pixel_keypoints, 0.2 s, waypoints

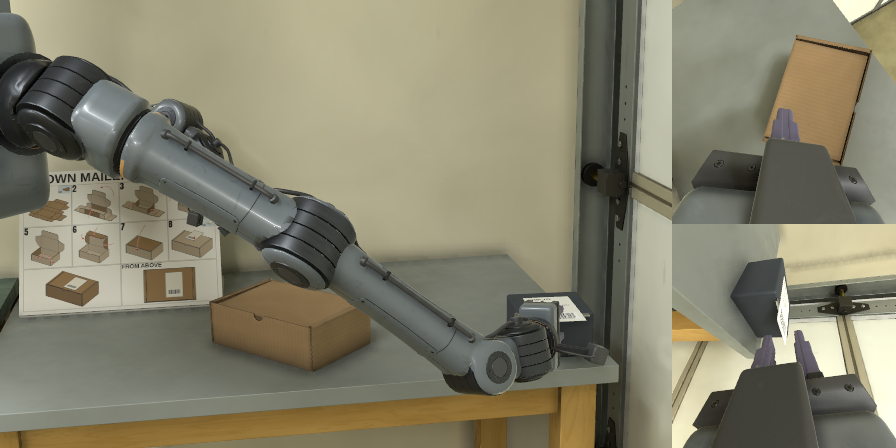R 333 152 1590, 39 -10 92, -4 -100 -9, 30. L -109 49 1808, 61 79 6, -49 44 -76, 0. Base. Camera 1471, -3 -97 -26

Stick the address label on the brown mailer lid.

R703665519720666517719619517 L395460500433545499441535501 B500500500
